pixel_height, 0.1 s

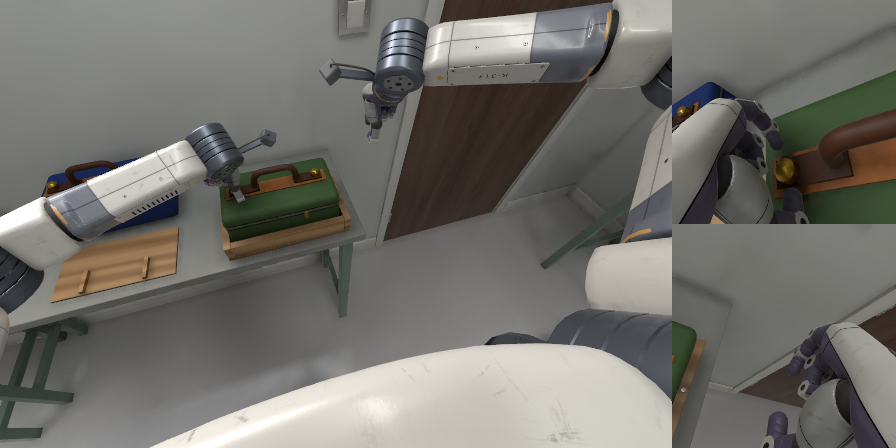R 74 366 517, 0 100 0, -3 0 100, 23, tips 16 21 106, 17 73 108, 6 43 74, -10 41 66, -21 39 59. L -248 490 460, 0 100 0, 57 0 -82, 24, tips 17 -20 108, 20 -73 108, 7 -44 68, -10 -41 60, -22 -41 54. Base. Camera 633, 0 81 59, 100 0 0

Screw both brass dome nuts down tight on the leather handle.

R369132267500500500501t500500500i500500500m500500500r500500500l500500500 L233189144500500500501t500500498i498500500m500500505r500502503l501501504 B500500500
